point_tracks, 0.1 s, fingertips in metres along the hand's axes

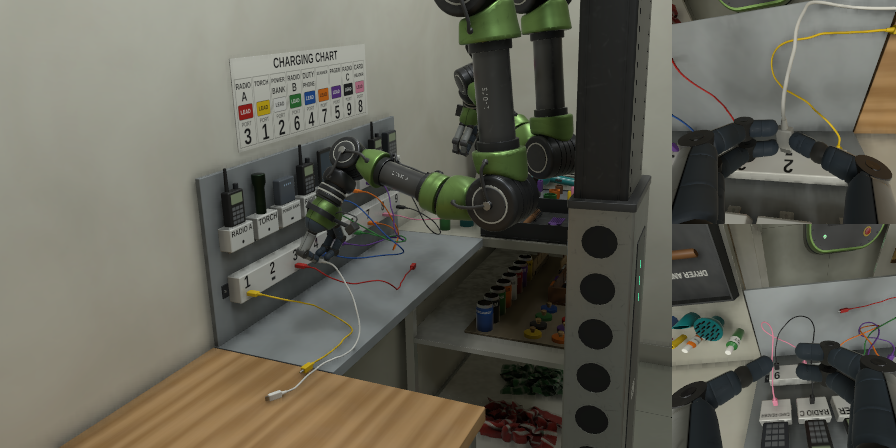R 358 -196 1952, -14 92 38, -49 27 -83, 21, tips 0 -19 130, 12 19 130, -12 18 130. L -38 80 1502, -11 86 50, -65 32 -69, 10, tips 0 13 128, 12 -14 130, -12 -12 131. Base. Camera 646, -6 -96 -27
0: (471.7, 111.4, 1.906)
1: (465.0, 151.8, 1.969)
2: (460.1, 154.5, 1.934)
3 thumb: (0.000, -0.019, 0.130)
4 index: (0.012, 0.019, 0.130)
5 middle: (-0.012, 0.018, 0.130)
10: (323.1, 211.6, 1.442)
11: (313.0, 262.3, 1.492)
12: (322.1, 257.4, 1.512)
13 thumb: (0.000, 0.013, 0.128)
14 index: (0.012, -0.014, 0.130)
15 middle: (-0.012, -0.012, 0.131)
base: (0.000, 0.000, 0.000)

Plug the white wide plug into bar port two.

0: (471.5, 111.5, 1.906)
1: (464.9, 151.8, 1.969)
2: (460.0, 154.5, 1.935)
10: (312.0, 231.2, 1.476)
11: (306.4, 277.2, 1.538)
12: (312.6, 273.3, 1.550)
13 thumb: (0.000, 0.006, 0.125)
14 index: (0.012, -0.005, 0.124)
15 middle: (-0.012, -0.005, 0.127)
